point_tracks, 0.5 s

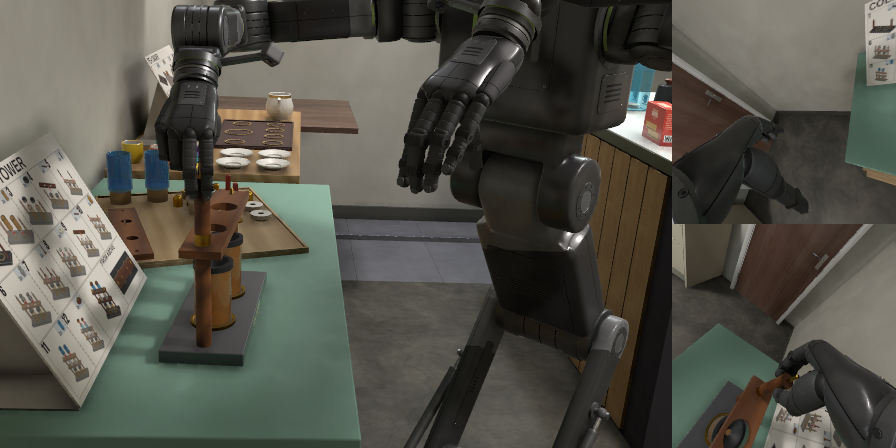R -179 -50 988, -5 95 31, 3 32 -95, 13, tips 14 33 124, 24 61 125, 6 61 124, -10 41 58, -21 40 53. L 113 -59 774, -5 95 31, 69 -20 70, 96, tips 15 12 123, 21 -106 124, 4 -106 125, -13 -107 122, -28 -104 102. Base. Camera 528, 4 -95 -31
0: (199.9, 95.8, 0.950)
1: (202.7, 182.5, 1.004)
2: (199.1, 189.1, 0.972)
3: (0.014, 0.033, 0.124)
4: (0.024, 0.061, 0.125)
5: (0.006, 0.061, 0.124)
6: (-0.010, 0.041, 0.058)
7: (-0.021, 0.040, 0.053)
10: (454.2, 50.1, 0.736)
11: (474.1, 159.5, 0.814)
12: (408.8, 175.6, 0.734)
13: (0.015, 0.012, 0.123)
14: (0.021, -0.106, 0.124)
15: (0.004, -0.106, 0.125)
16: (-0.013, -0.107, 0.122)
17: (-0.028, -0.104, 0.102)
base: (0.000, 0.000, 0.000)

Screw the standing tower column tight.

0: (199.2, 96.1, 0.949)
1: (206.9, 185.1, 0.993)
2: (193.8, 187.2, 0.981)
3: (0.018, 0.052, 0.117)
4: (0.022, 0.050, 0.122)
5: (0.006, 0.054, 0.122)
6: (-0.011, 0.042, 0.057)
7: (-0.021, 0.041, 0.052)
10: (453.9, 50.7, 0.736)
11: (473.9, 160.0, 0.814)
12: (408.6, 176.3, 0.733)
